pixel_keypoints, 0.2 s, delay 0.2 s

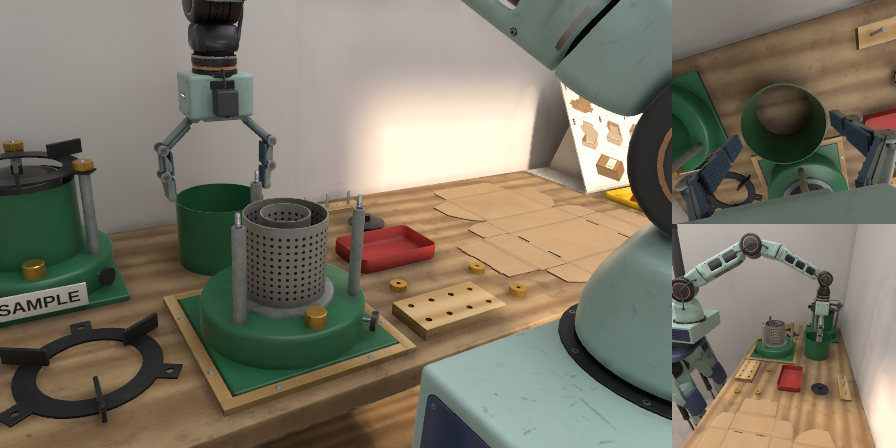R -181 -49 836, -4 92 39, 86 -16 49, 138. Base. Camera 398, 5 -92 -39

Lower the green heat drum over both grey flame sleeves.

R382356509 B500500500
